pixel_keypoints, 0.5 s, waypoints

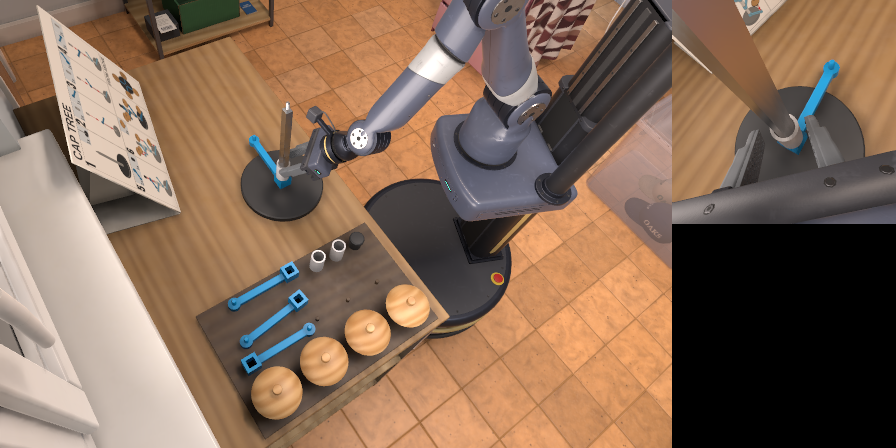R -107 -139 1101, -77 15 62, 23 -84 50, 46. Base. Camera 1005, 13 -48 -87

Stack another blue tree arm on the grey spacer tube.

R518447447471466462484437459 B500500500
